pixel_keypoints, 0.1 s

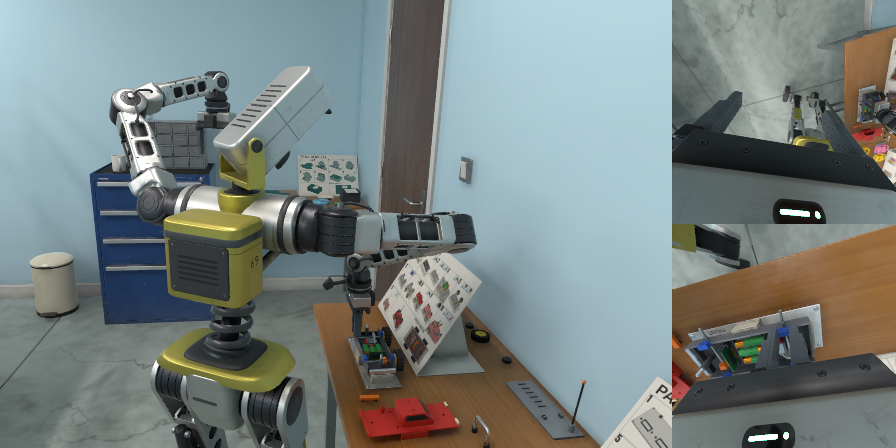R 58 297 1353, -4 96 27, -15 -27 95, 15. L -365 -222 1485, -4 96 27, 94 13 -32, 110. Base. Camera 721, 4 -96 -27

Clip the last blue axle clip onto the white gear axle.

R520598500519659505517654494 L381332500 B500500500
